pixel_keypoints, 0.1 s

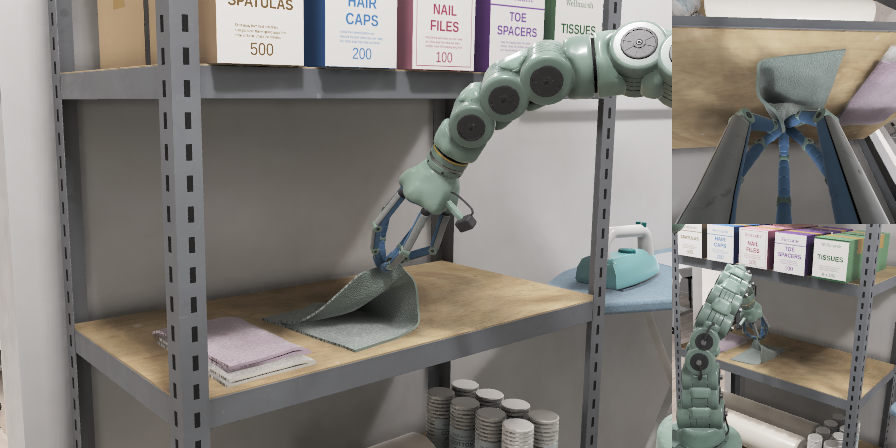R 82 61 1266, -40 75 53, -85 -52 8, 2, tips 0 -7 191, 10 -3 192, 4 6 193, -5 6 193, -6 -2 193. Camera 1329, 0 -99 -16

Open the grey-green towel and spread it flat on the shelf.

R593462512581563509539526513t500533482i455514472m471461469r530459469l547516468
